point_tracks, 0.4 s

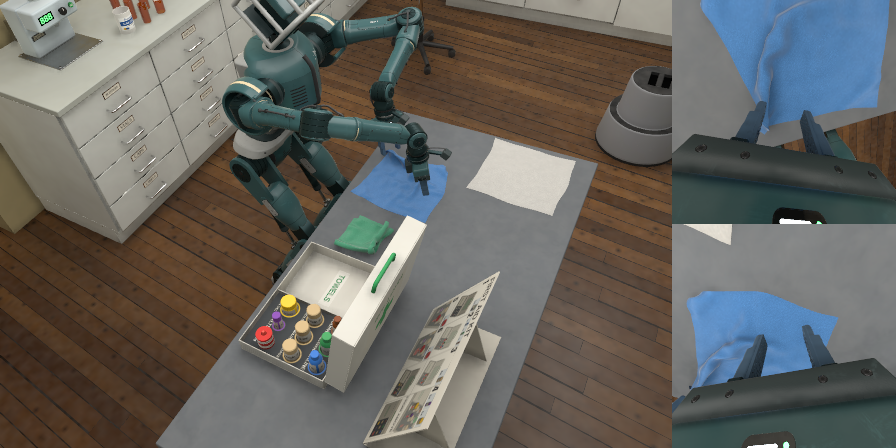R 281 -123 1796, 26 64 73, -2 75 -66, 50. L 185 -258 1925, 18 78 60, -86 42 -29, 48. Base. Camera 1343, -8 -67 -74
0: (418.0, 156.8, 1.708)
1: (422.8, 176.4, 1.818)
2: (424.6, 192.1, 1.773)
10: (384.7, 115.7, 1.854)
11: (381.0, 151.1, 1.915)
12: (397.7, 143.4, 1.935)
base: (0.000, 0.000, 0.000)

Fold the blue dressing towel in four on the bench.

0: (428.6, 155.2, 1.736)
1: (436.2, 176.2, 1.839)
2: (432.2, 191.3, 1.796)
10: (375.7, 123.8, 1.858)
11: (375.7, 159.3, 1.917)
12: (388.7, 148.8, 1.948)
